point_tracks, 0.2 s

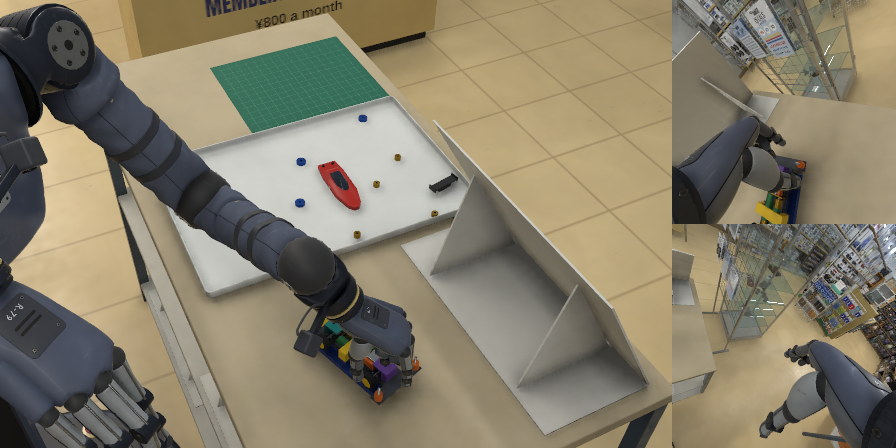R -190 149 623, 0 71 70, 91 30 -30, 96, tips 15 -12 123, 21 106 124, 4 106 125, -13 107 122, -28 104 102. L 63 213 1108, 0 72 70, -99 -10 10, 33, tips 15 -15 127, 14 -82 128, 6 -44 74, -10 -40 66, -22 -39 60. Base. Camera 1010, 0 -71 -70
0: (55.9, 315.6, 0.539)
1: (35.0, 385.5, 0.640)
2: (154.9, 440.2, 0.605)
3: (0.015, -0.012, 0.123)
4: (0.021, 0.106, 0.124)
5: (0.004, 0.106, 0.125)
6: (-0.013, 0.107, 0.122)
7: (-0.028, 0.104, 0.102)
10: (384.1, 321.0, 1.025)
11: (361.3, 372.7, 1.111)
12: (399.2, 377.3, 1.106)
13: (0.015, -0.015, 0.127)
14: (0.014, -0.082, 0.128)
15: (0.006, -0.044, 0.074)
16: (-0.010, -0.040, 0.066)
17: (-0.022, -0.039, 0.060)
base: (0.000, 0.000, 0.000)

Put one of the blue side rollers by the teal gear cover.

10: (384.1, 321.1, 1.025)
11: (347.9, 371.1, 1.113)
12: (412.7, 379.0, 1.104)
13: (0.016, 0.013, 0.123)
14: (0.015, -0.105, 0.124)
17: (-0.021, -0.039, 0.059)
